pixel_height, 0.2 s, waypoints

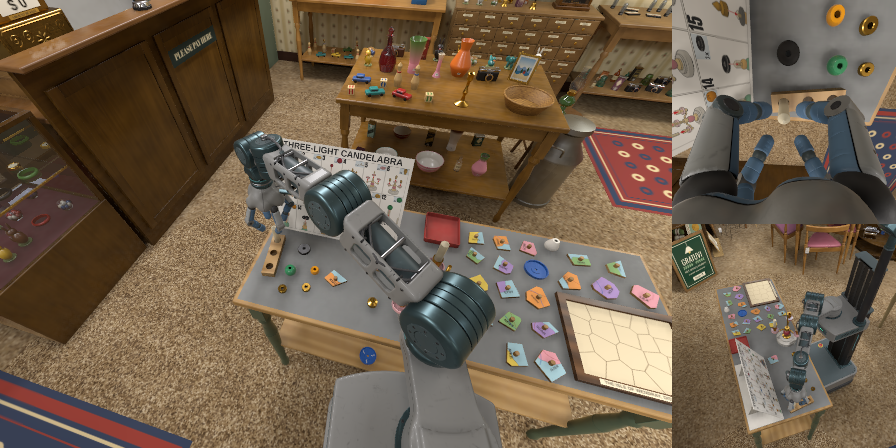R -194 673 575, 0 100 0, -82 0 -57, 50, tips 0 -35 157, 35 0 158, 0 35 157, -34 0 157. Base. Head 8 50. Camera 789, 0 77 64, 100 0 0

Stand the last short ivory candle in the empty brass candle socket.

R272223107500500500494t500504500i494500499m500495500r505500500 B500500500 E499500
